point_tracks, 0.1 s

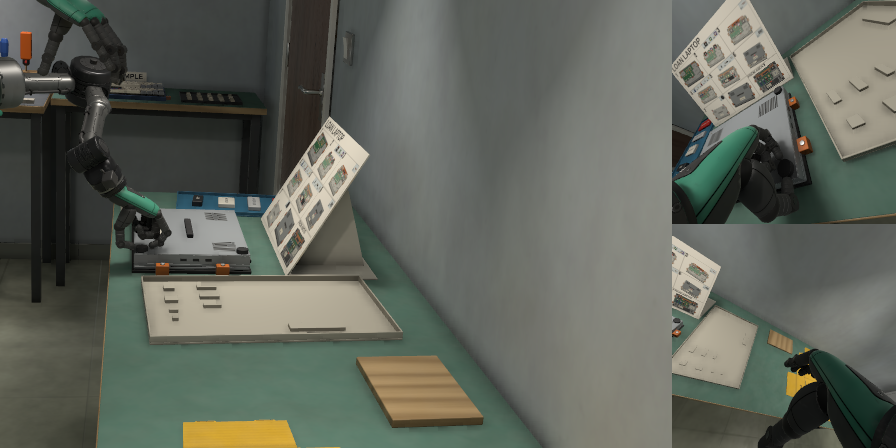R -389 -233 1488, -8 96 27, 99 10 -4, 96, tips 15 -12 123, 21 106 124, 4 106 125, -13 107 122, -28 104 102. L -390 53 1951, -8 96 26, -90 4 -43, 15, tips 17 -26 107, 17 -68 108, 7 -44 74, -10 -40 66, -21 -39 60. Base. Camera 658, 8 -96 -27
0: (81.4, -9.7, 1.456)
1: (43.3, 67.1, 1.490)
2: (117.9, 73.9, 1.486)
3: (0.015, -0.012, 0.123)
4: (0.021, 0.106, 0.124)
5: (0.004, 0.106, 0.125)
6: (-0.013, 0.107, 0.122)
7: (-0.028, 0.104, 0.102)
10: (142.0, 191.6, 1.919)
11: (131.7, 250.1, 1.943)
12: (149.1, 249.1, 1.959)
13: (0.017, -0.026, 0.107)
14: (0.017, -0.068, 0.108)
15: (0.007, -0.044, 0.074)
16: (-0.010, -0.040, 0.066)
17: (-0.021, -0.039, 0.060)
base: (0.000, 0.000, 0.000)

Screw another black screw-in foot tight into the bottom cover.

0: (81.5, -9.8, 1.455)
1: (43.4, 67.1, 1.490)
2: (118.0, 73.9, 1.486)
10: (141.2, 192.2, 1.916)
11: (133.6, 251.4, 1.938)
12: (145.4, 248.5, 1.962)
13: (0.018, -0.031, 0.107)
14: (0.018, -0.063, 0.108)
16: (-0.010, -0.040, 0.065)
17: (-0.021, -0.039, 0.059)
